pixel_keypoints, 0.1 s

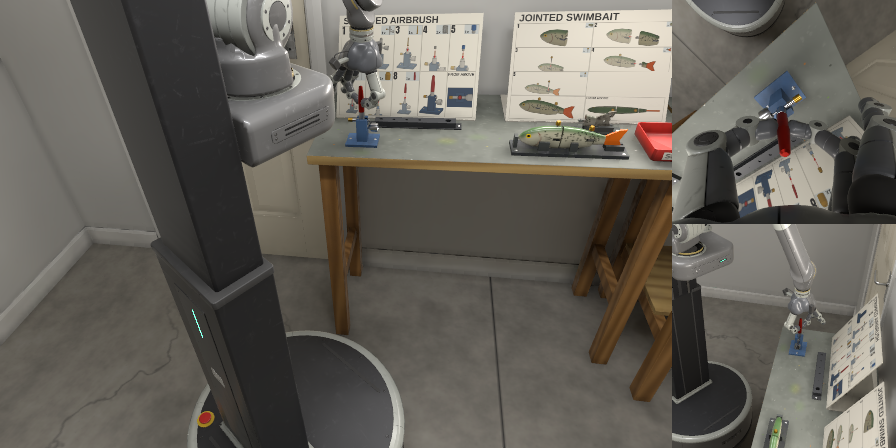R 68 -326 1281, 3 76 65, -63 -49 60, 9, tips 0 -18 157, 30 104 172, 0 14 159, -30 105 172. Base. Camera 1471, -7 -79 -62

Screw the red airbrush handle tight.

R523255499525321502523317500t500515492i500494503m500476485r500502498 B500500500
